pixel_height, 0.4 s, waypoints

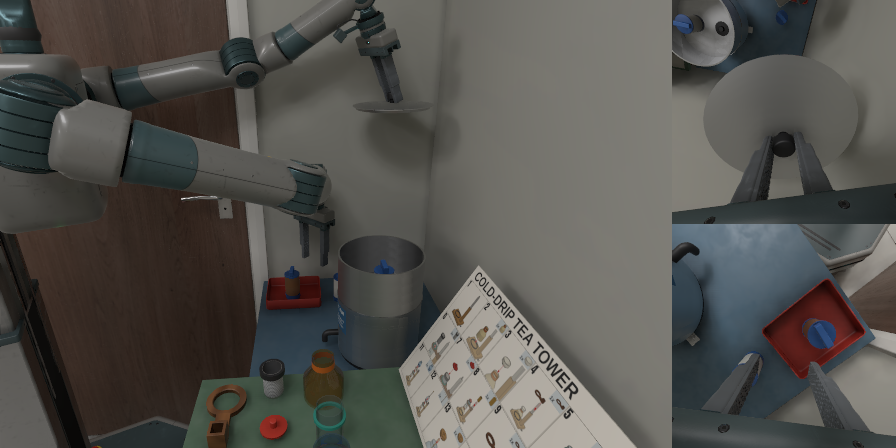R -67 573 1098, 0 100 0, -75 0 67, 69. L 153 100 1114, 36 92 16, -42 0 91, 29. Base. Camera 659, 0 39 92, 100 0 0

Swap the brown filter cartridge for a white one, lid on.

R339262069500494500500 L392095560500500500472 B500500500
